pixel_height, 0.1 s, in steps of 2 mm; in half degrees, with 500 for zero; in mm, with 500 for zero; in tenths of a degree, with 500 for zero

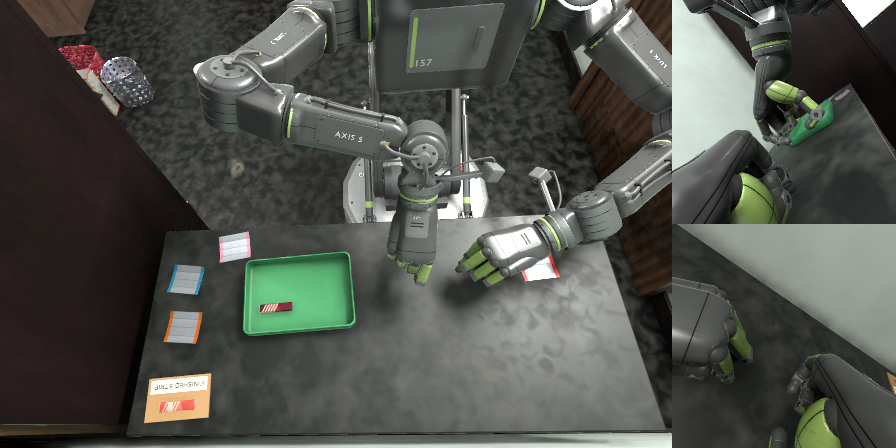R 90 685 271, 3 100 9, -14 9 -99, 25, tips 16 19 107, 16 75 107, 6 44 74, -10 40 66, -21 39 59. L 168 703 253, -57 80 -19, 76 60 25, 0, tips 21 -44 80, 18 -48 125, 6 -43 74, -10 -40 67, -22 -39 60. Base. Camera 1512, -8 89 45, 100 9 0

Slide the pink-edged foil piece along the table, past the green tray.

R414259413496486500499t500501500i500498500m500500499r500500499l500500500 L461268403500500500500t500499500i500500500m500500500r500500500l500500500 B500500500
